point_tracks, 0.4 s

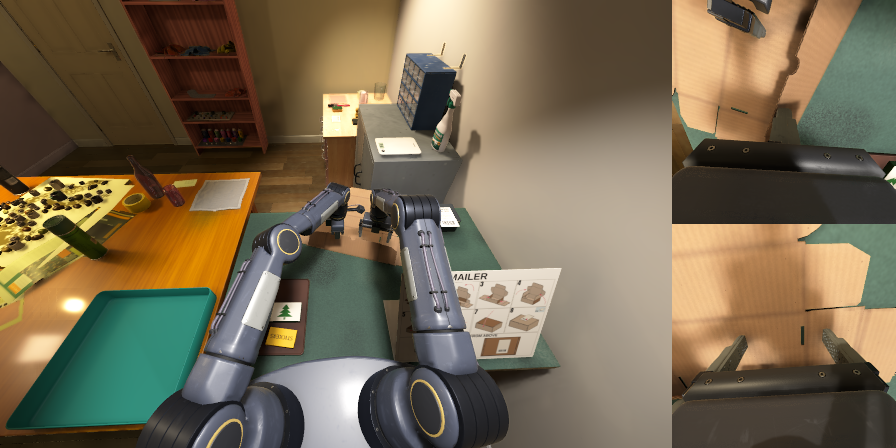R 166 55 981, 0 66 75, 97 19 -18, 110. L 6 48 930, 0 67 74, 1 74 -67, 0. Base. Head -6 48. Camera 781, 0 -67 -74
0: (376.9, 216.9, 0.891)
1: (358.5, 232.7, 0.993)
2: (388.2, 238.8, 0.970)
10: (336.5, 214.3, 0.841)
11: (336.4, 236.6, 0.923)
12: (336.3, 232.8, 0.937)
base: (0.000, 0.000, 0.000)
head: (-0.104, 0.837)

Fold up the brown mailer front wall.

0: (376.2, 218.6, 0.897)
1: (358.3, 234.6, 0.998)
2: (388.0, 240.2, 0.974)
10: (336.2, 214.9, 0.835)
11: (336.1, 237.3, 0.918)
12: (336.0, 233.4, 0.931)
head: (-0.101, 0.837)
